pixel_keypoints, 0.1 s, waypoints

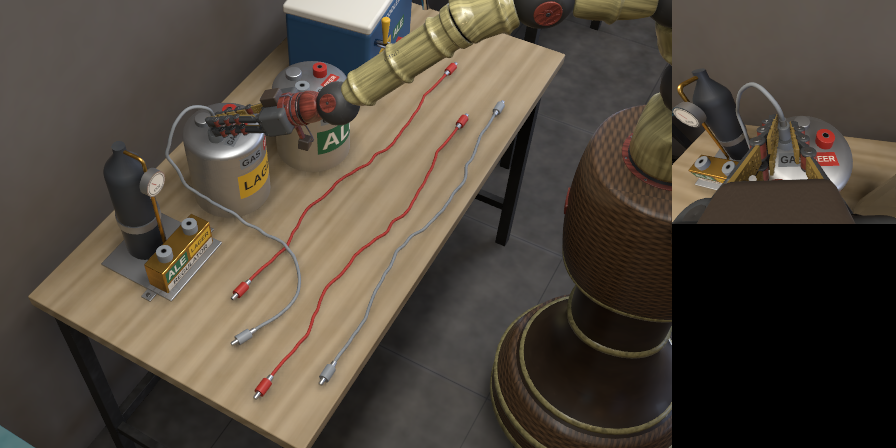R -234 -210 1746, -86 6 51, 31 -72 62, 18. Base. Camera 1460, -1 -64 -77

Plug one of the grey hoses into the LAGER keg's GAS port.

R433333499380356498391333501 B499500500
